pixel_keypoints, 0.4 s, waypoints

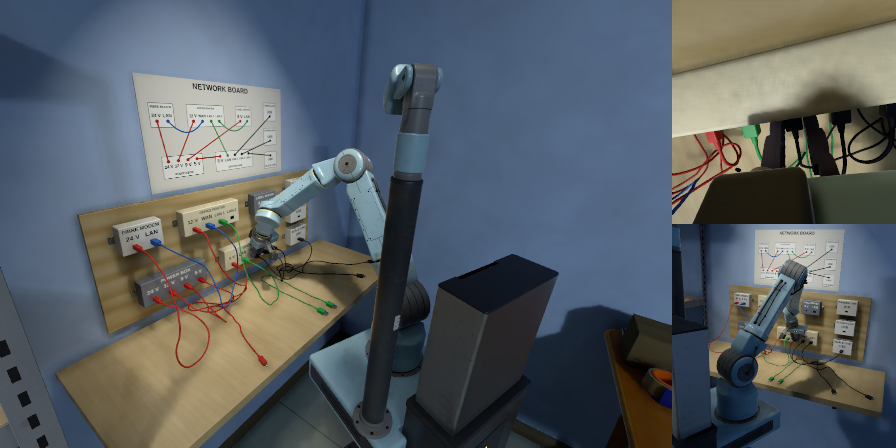R -301 111 1124, -41 74 54, 56 -26 79, 19. Base. Camera 1496, 6 -93 -36

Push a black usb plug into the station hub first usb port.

R427507495413546491424539500 B500500500
